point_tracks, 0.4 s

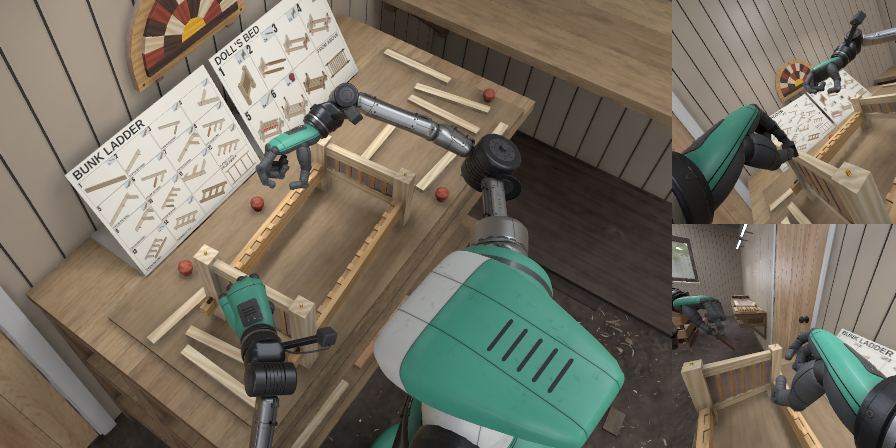R -106 -65 1280, -17 96 20, -90 -7 -43, 16, tips 17 26 106, 17 69 108, 6 44 74, -10 41 66, -22 40 58. L -140 114 1159, -9 -7 99, 38 92 10, 0, tips 15 -37 125, 16 -54 126, 6 -45 63, -10 -43 56, -22 -42 51. Base. Camera 1320, 0 -58 -82
0: (289.9, 128.4, 1.256)
1: (288.9, 190.4, 1.288)
2: (271.8, 188.8, 1.272)
3: (0.017, 0.026, 0.106)
4: (0.017, 0.069, 0.108)
5: (0.006, 0.044, 0.074)
6: (-0.010, 0.041, 0.066)
7: (-0.022, 0.040, 0.058)
10: (253.1, 300.7, 1.040)
11: (257.9, 293.0, 1.160)
12: (253.4, 282.7, 1.158)
13: (0.015, -0.037, 0.125)
14: (0.016, -0.054, 0.126)
15: (0.006, -0.045, 0.063)
16: (-0.010, -0.043, 0.056)
17: (-0.022, -0.042, 0.051)
base: (0.000, 0.000, 0.000)

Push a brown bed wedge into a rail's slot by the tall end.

0: (289.9, 128.6, 1.256)
1: (288.8, 190.5, 1.288)
2: (271.8, 188.9, 1.272)
4: (0.017, 0.068, 0.108)
6: (-0.010, 0.041, 0.065)
7: (-0.021, 0.040, 0.059)
10: (216.4, 308.4, 1.091)
11: (227.0, 300.9, 1.212)
12: (219.9, 292.7, 1.210)
13: (0.016, -0.048, 0.121)
14: (0.018, -0.043, 0.121)
17: (-0.021, -0.041, 0.051)
